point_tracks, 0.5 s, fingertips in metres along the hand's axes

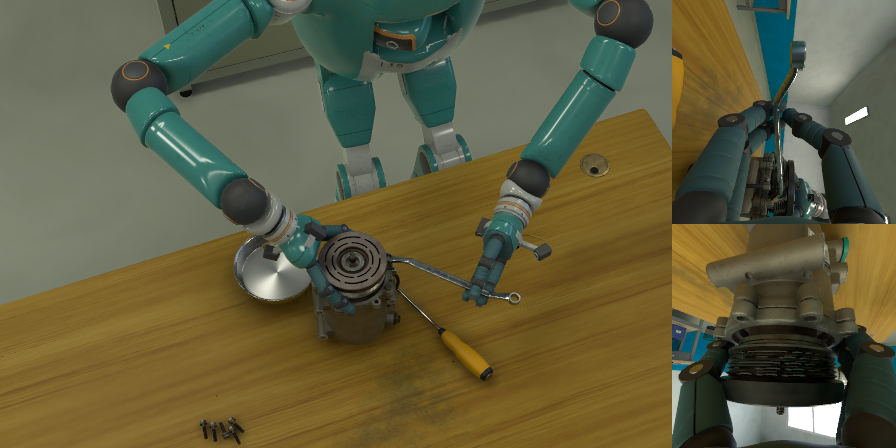R 25 82 1836, 71 50 49, 14 -79 60, 108, tips 0 -65 148, 12 61 149, -12 61 149. L 223 111 1787, -43 79 -44, -5 -50 -86, 0, tips 0 7 146, 12 -6 147, -12 -5 147. Camera 1729, -4 -55 -83
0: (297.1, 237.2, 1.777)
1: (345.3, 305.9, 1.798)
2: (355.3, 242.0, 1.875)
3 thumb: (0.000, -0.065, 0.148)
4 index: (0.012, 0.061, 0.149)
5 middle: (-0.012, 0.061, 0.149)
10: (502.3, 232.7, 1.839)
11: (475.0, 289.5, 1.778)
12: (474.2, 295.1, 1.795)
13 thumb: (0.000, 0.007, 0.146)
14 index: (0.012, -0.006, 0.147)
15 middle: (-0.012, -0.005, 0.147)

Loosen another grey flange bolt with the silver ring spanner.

0: (296.8, 239.2, 1.780)
1: (345.1, 304.1, 1.807)
2: (354.0, 247.3, 1.874)
3 thumb: (0.000, -0.037, 0.151)
4 index: (0.012, 0.039, 0.152)
5 middle: (-0.012, 0.032, 0.151)
10: (502.7, 228.6, 1.838)
11: (476.7, 285.7, 1.777)
12: (475.9, 291.4, 1.794)
13 thumb: (0.000, -0.009, 0.136)
14 index: (0.012, 0.008, 0.139)
15 middle: (-0.012, 0.010, 0.140)
